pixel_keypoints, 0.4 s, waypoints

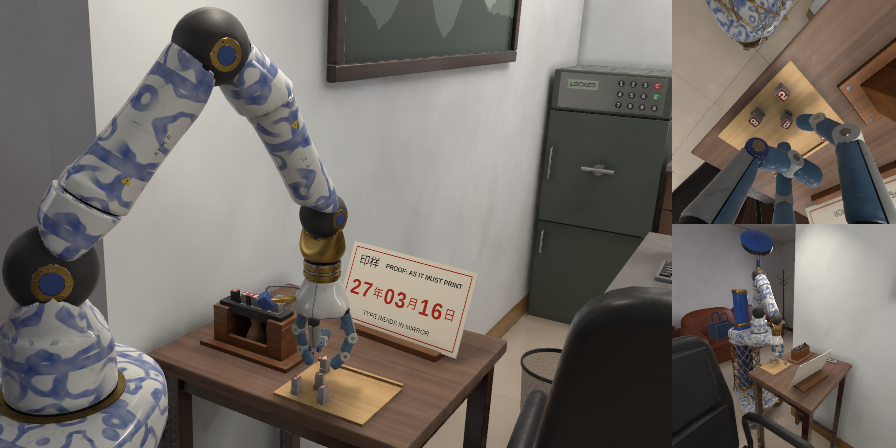R -27 226 1181, -3 96 29, 28 -27 92, 36, tips 0 29 102, 21 12 147, -21 12 147. Base. Camera 608, 3 -96 -28

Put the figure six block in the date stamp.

R484620501478731503487710499t500500500i500500500m500501500
